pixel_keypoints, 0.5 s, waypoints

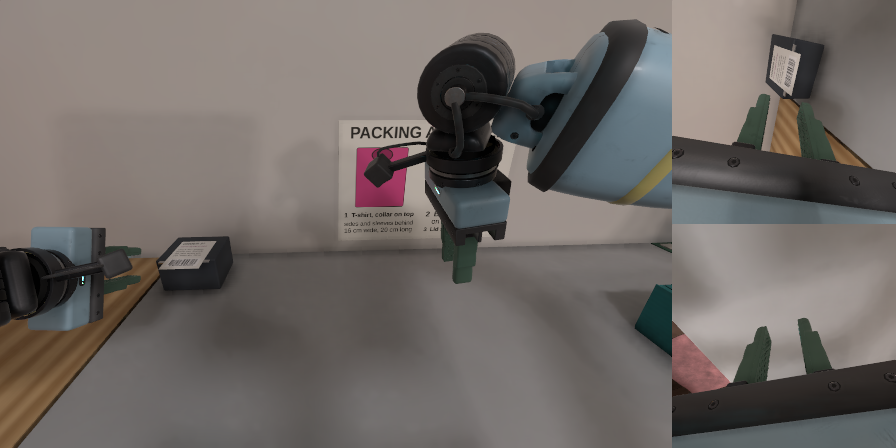R 150 48 376, 17 82 55, -2 -55 83, 30. L -304 61 442, 3 2 100, -1 100 -2, 30. Base. Head 0 24. Camera 392, 0 -91 -41

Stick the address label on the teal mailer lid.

R623426500 L264618674319592635317552618
